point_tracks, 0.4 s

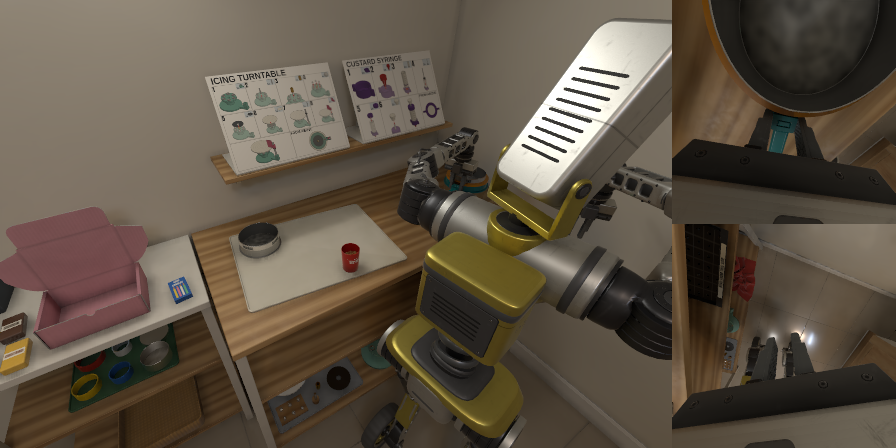R 733 26 960, 2 81 59, 88 26 -40, 20. L 490 -152 1274, 2 81 58, 74 38 -55, 30. Base. Camera 725, -2 -81 -58
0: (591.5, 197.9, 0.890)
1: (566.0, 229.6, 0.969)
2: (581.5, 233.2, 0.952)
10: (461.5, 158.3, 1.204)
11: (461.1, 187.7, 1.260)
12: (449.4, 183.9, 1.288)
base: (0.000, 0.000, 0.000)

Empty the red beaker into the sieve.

10: (461.9, 158.3, 1.204)
11: (463.4, 188.5, 1.255)
12: (447.5, 183.2, 1.292)
